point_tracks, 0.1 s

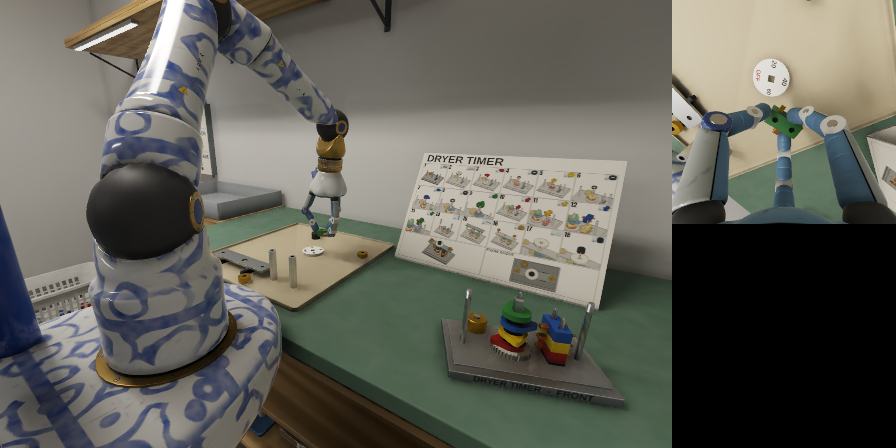R -26 9 792, -7 93 37, 99 10 -6, 27, tips 0 -25 147, 11 6 146, -22 13 147. Base. Camera 320, 0 -96 -29
0: (327.9, 181.1, 0.748)
1: (316.0, 225.7, 0.793)
2: (333.9, 227.5, 0.791)
3: (0.000, -0.025, 0.147)
4: (0.011, 0.006, 0.146)
5: (-0.022, 0.013, 0.147)
base: (0.000, 0.000, 0.000)

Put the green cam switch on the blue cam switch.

0: (341.8, 180.7, 0.709)
1: (332.6, 228.0, 0.755)
2: (345.2, 229.8, 0.747)
3: (0.000, -0.021, 0.145)
4: (0.006, 0.004, 0.144)
5: (-0.015, 0.008, 0.144)
